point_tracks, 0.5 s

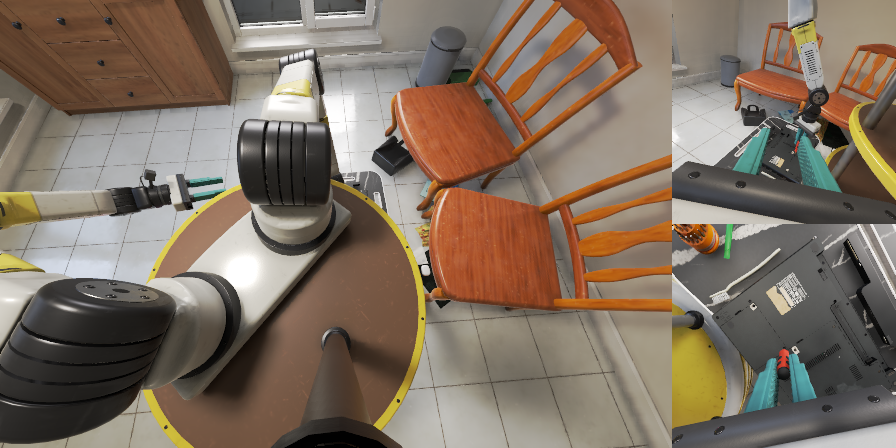R -13 -64 1086, 0 36 93, 28 -90 34, 16. L -394 -130 766, 85 -25 47, 43 84 -32, 40. Camera 1375, 0 -36 -93
0: (332.0, 198.6, 0.974)
1: (331.3, 213.2, 1.080)
2: (333.4, 206.6, 1.093)
10: (178.7, 191.7, 0.711)
11: (222.2, 192.1, 0.757)
12: (217.5, 178.2, 0.776)

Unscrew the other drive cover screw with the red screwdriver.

0: (331.8, 198.3, 0.975)
1: (330.1, 210.2, 1.086)
2: (334.2, 209.2, 1.088)
10: (178.7, 191.7, 0.710)
11: (222.2, 192.1, 0.757)
12: (217.5, 178.2, 0.776)
